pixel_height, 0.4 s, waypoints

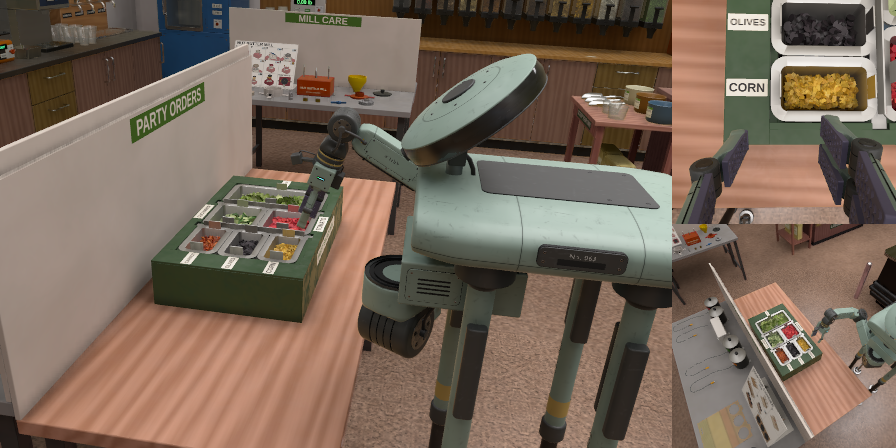R -45 579 1373, -33 94 8, 16 -3 99, 60. Base. Camera 829, 2 40 92, 100 -5 0

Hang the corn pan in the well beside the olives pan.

done
